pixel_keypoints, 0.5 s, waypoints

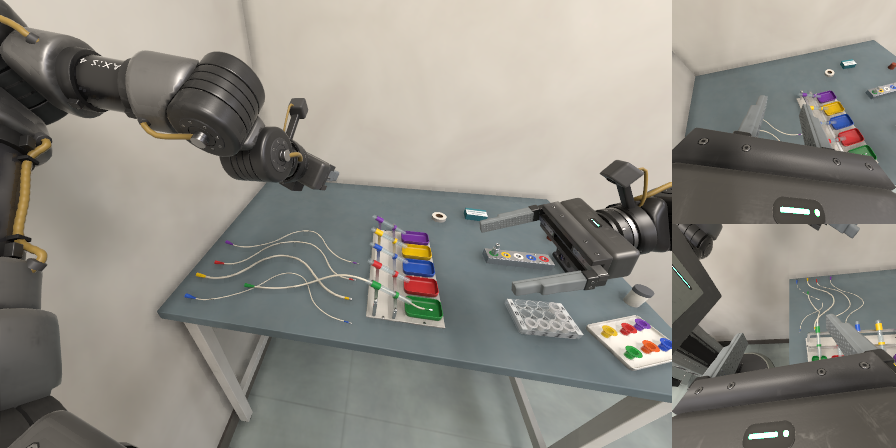R 247 42 382, -92 25 29, 6 -66 75, 110. L -28 -114 543, 37 -10 92, 83 49 -28, 46. Camera 544, 0 -81 -58

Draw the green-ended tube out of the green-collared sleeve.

R764512499 L465502540502528527490486522
